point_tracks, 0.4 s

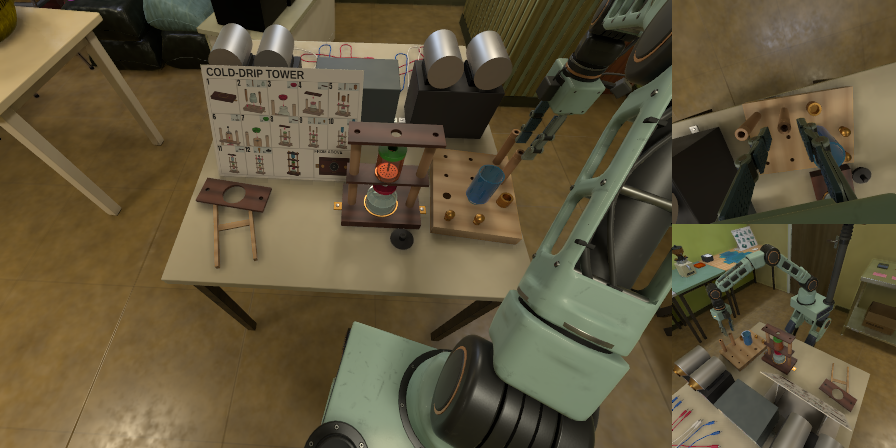R 463 -194 718, 0 51 86, -6 86 -51, 45. Base. Camera 696, 0 -51 -86
0: (559.0, 99.6, 0.614)
1: (523.4, 133.2, 0.734)
2: (530.7, 152.7, 0.701)
base: (0.000, 0.000, 0.000)

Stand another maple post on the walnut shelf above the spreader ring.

0: (555.9, 103.7, 0.621)
1: (521.1, 136.3, 0.741)
2: (528.3, 155.8, 0.708)
